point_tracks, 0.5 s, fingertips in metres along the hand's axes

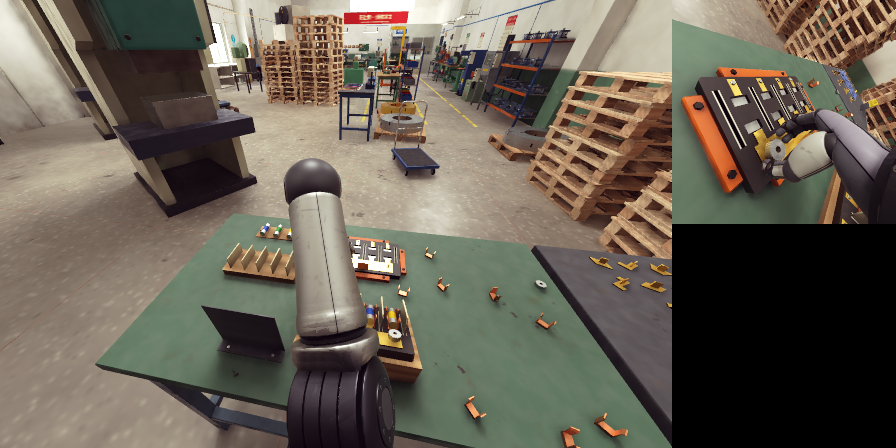R 12 110 770, 0 79 62, 99 -10 13, 36, tips 13 15 104, 20 64 105, 5 64 105, -8 34 54. Base. Head -80 38. Camera 1456, 0 -79 -62
0: (338.9, 228.2, 0.696)
1: (330.4, 256.1, 0.766)
2: (346.3, 254.1, 0.774)
3 thumb: (0.013, 0.015, 0.104)
4 index: (0.020, 0.064, 0.105)
5 middle: (0.005, 0.064, 0.105)
6 ring: (-0.008, 0.034, 0.054)
base: (0.000, 0.000, 0.000)
head: (-1.396, 0.662)

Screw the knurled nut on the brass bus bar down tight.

0: (338.6, 228.6, 0.694)
1: (333.0, 260.2, 0.752)
2: (343.3, 251.1, 0.785)
6 ring: (-0.008, 0.034, 0.055)
